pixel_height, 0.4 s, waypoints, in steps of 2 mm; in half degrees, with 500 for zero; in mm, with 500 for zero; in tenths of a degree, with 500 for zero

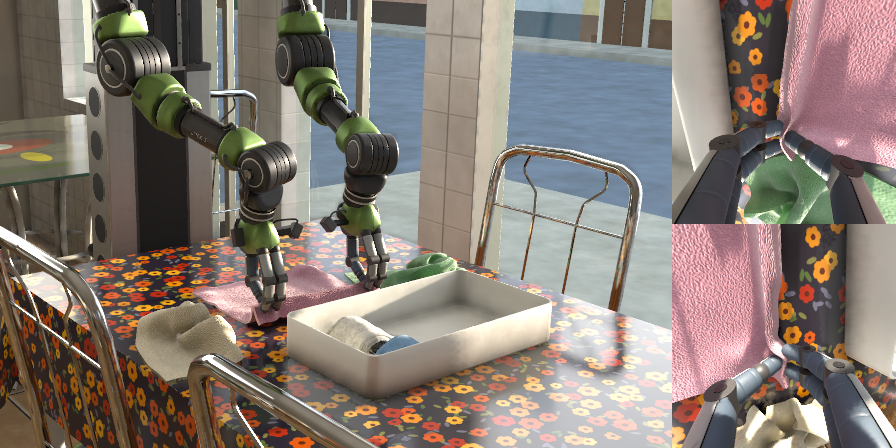R -107 569 1580, 17 95 -26, 54 -31 -78, 0, tips 0 -10 145, 12 6 147, -12 6 147. L 69 568 1700, 17 95 -26, -54 31 78, 0, tips 0 9 144, 12 -9 146, -12 -7 146. Base. Camera 1391, 0 26 97, 100 -2 0

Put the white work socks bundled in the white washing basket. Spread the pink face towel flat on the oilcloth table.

R265296416498501499500t500527484i500479489m500479488 L366275416498500499500t500475486i500520490m500519490 B500500500
